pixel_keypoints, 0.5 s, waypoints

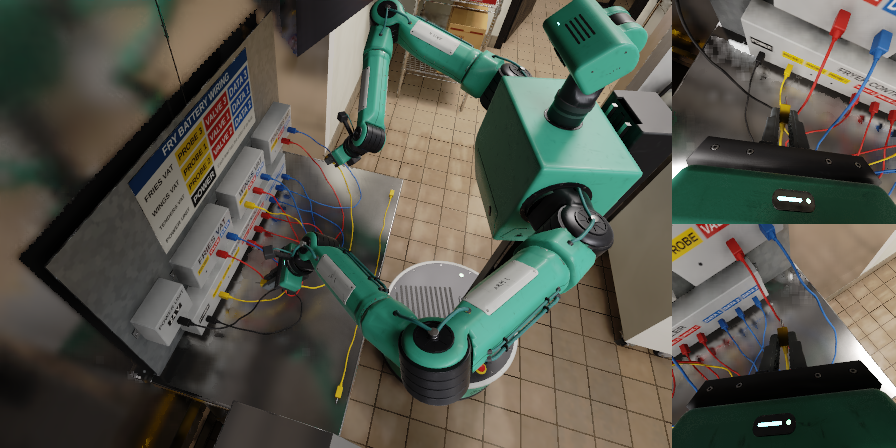R -16 -209 1243, -52 14 85, 65 -58 49, 14. L -172 148 991, -65 44 62, 5 -80 60, 14. Base. Camera 1043, 5 -61 -79

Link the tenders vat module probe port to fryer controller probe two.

R499373486474400479477394475 L435548527414560531410569540 B500500500
